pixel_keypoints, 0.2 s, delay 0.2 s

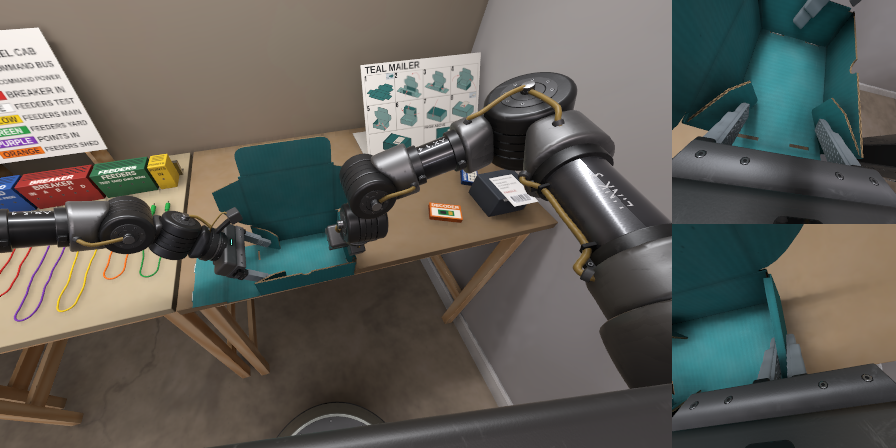R 25 43 697, -11 23 97, 97 -20 16, 9. L -166 86 669, 68 31 66, 26 74 -62, 93. Base. Camera 611, 0 -64 -77

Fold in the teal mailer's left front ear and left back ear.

R517510501504526502512523500 L386532502436583499430523505 B500500500
